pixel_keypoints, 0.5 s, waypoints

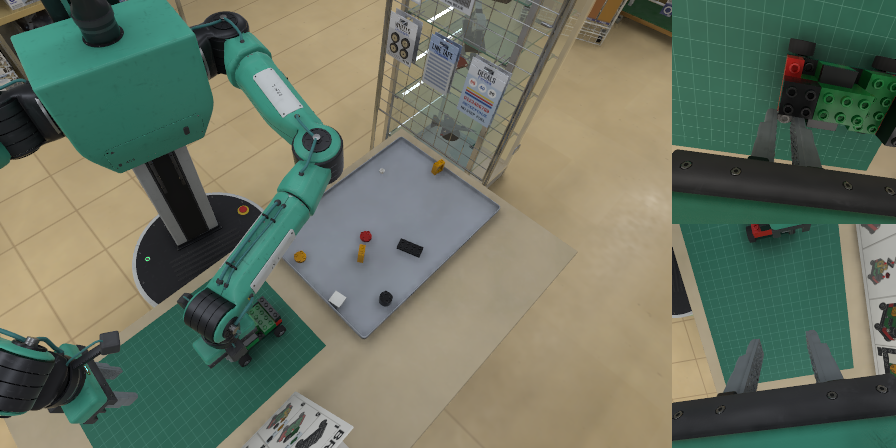R -362 271 713, 19 39 90, 68 61 -41, 46. L -212 269 893, -1 55 84, 73 -57 38, 15. Base. Camera 963, 1 -55 -84

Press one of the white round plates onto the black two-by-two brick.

R231733500276717500294762500 L387660501404685498395693504 B500500500
